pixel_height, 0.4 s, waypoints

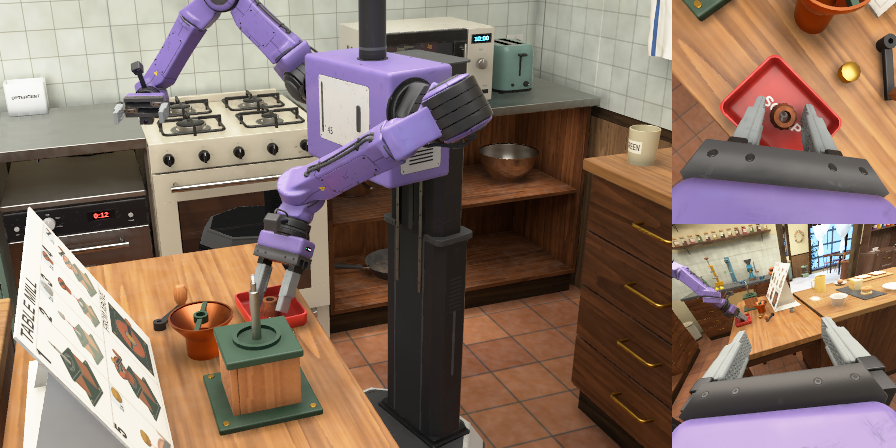R -475 408 1768, 7 7 -99, -100 -1 -7, 94. L -133 621 1214, -29 84 -46, -85 0 52, 48. Base. Camera 650, -1 36 93, 100 2 0

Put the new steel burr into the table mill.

R138116242 L262280070500500500510 B500500500
